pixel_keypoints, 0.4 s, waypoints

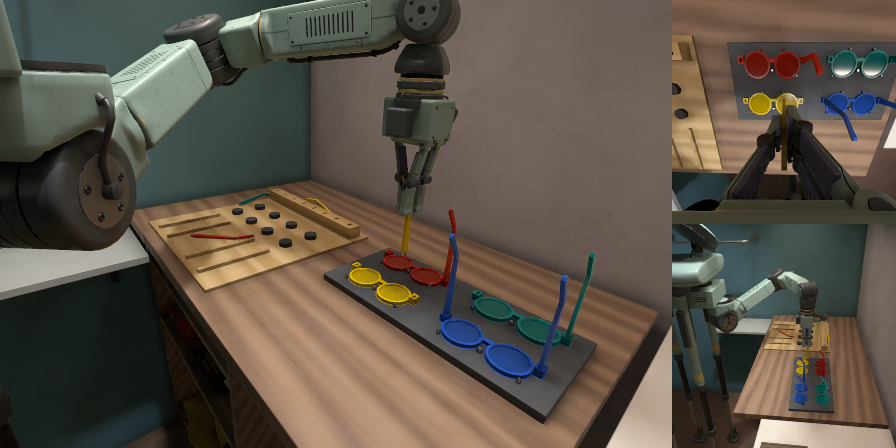R 108 -34 530, -3 92 38, 64 31 -70, 4. Base. Camera 1135, 3 -93 -37

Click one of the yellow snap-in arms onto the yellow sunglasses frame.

R601379430584503432595509437
